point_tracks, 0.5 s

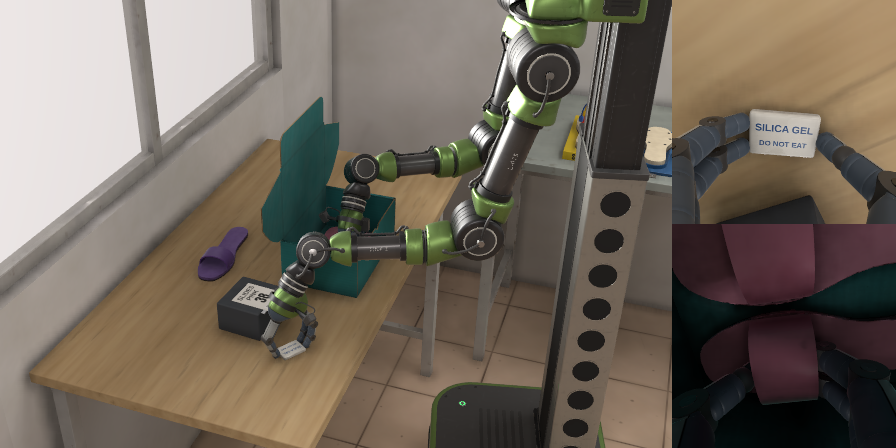R 37 95 2219, 1 86 51, 37 -48 80, 14, tips 0 -18 144, 12 12 145, -12 14 144. L -102 268 1963, 1 85 52, -80 31 -51, 54, tips 0 36 145, 12 -36 146, -12 -36 146. Base. Camera 1255, 0 -86 -51
0: (350.0, 219.8, 2.158)
1: (347.5, 264.8, 2.205)
2: (352.4, 257.8, 2.232)
3: (0.000, -0.018, 0.144)
4: (0.012, 0.012, 0.145)
5: (-0.012, 0.014, 0.144)
10: (286.8, 300.6, 1.900)
11: (274.5, 351.2, 1.944)
12: (302.6, 338.3, 1.982)
13: (0.000, 0.036, 0.145)
14: (0.012, -0.036, 0.146)
15: (-0.012, -0.036, 0.146)
base: (0.000, 0.000, 0.000)

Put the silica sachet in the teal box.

0: (349.6, 218.9, 2.157)
1: (346.4, 264.9, 2.201)
2: (352.5, 256.1, 2.235)
3: (0.000, -0.023, 0.144)
4: (0.012, 0.017, 0.145)
5: (-0.012, 0.019, 0.145)
10: (286.3, 282.1, 1.875)
11: (276.9, 332.5, 1.922)
12: (299.4, 322.4, 1.952)
13: (0.000, 0.031, 0.144)
14: (0.012, -0.031, 0.146)
15: (-0.012, -0.031, 0.146)
